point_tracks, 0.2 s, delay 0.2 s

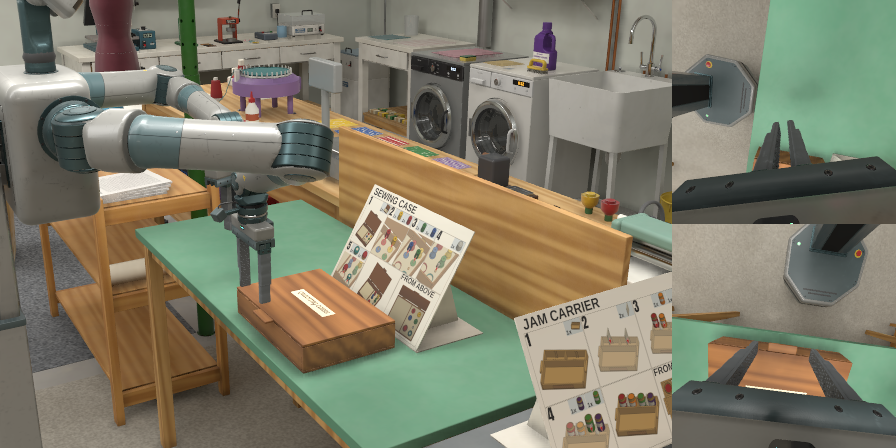R -183 146 1886, 0 94 34, -50 -29 82, 95. L -270 0 2182, 1 94 34, 64 -26 72, 14. Base. Camera 913, 0 -94 -34
0: (252.0, 238.0, 1.846)
1: (264.6, 297.2, 1.839)
2: (243.3, 279.0, 1.933)
10: (229.0, 178.8, 2.142)
11: (236.0, 221.2, 2.195)
12: (226.4, 224.7, 2.170)
base: (0.000, 0.000, 0.000)

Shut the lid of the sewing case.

0: (250.1, 227.6, 1.836)
1: (262.8, 287.1, 1.829)
2: (241.4, 269.5, 1.923)
10: (228.9, 178.8, 2.142)
11: (235.9, 221.3, 2.195)
12: (226.3, 224.7, 2.171)
